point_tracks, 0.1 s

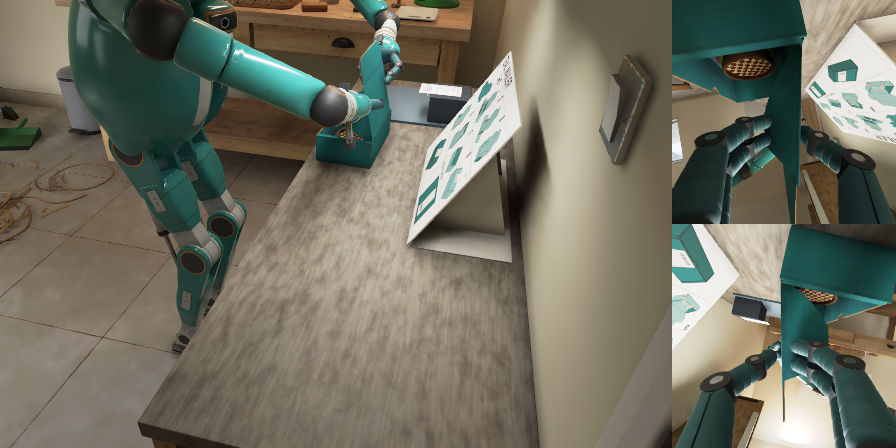R 59 -257 1129, 31 -21 93, -94 6 33, 14, tips 0 -17 146, 12 15 146, -12 14 147. L 107 -361 1294, -15 82 -55, 94 -5 -33, 28, tips 0 23 146, 12 -22 147, -12 -22 147. Base. Camera 1383, 2 -82 -57
0: (346.0, 106.1, 1.018)
1: (369.3, 105.1, 1.123)
2: (354.3, 107.2, 1.135)
3: (0.000, -0.017, 0.146)
4: (0.012, 0.015, 0.146)
5: (-0.012, 0.014, 0.147)
10: (382.1, 49.4, 1.360)
11: (386.7, 78.4, 1.286)
12: (368.2, 81.1, 1.302)
13: (0.000, 0.023, 0.146)
14: (0.012, -0.022, 0.147)
15: (-0.012, -0.022, 0.147)
base: (0.000, 0.000, 0.000)

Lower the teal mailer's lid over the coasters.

0: (346.0, 106.1, 1.018)
1: (369.7, 105.1, 1.124)
2: (354.0, 107.3, 1.136)
3: (0.000, -0.016, 0.146)
4: (0.012, 0.015, 0.147)
5: (-0.012, 0.017, 0.148)
10: (382.0, 49.6, 1.359)
11: (386.6, 78.7, 1.286)
12: (368.6, 81.3, 1.301)
13: (0.000, 0.022, 0.146)
14: (0.012, -0.020, 0.147)
15: (-0.012, -0.021, 0.146)
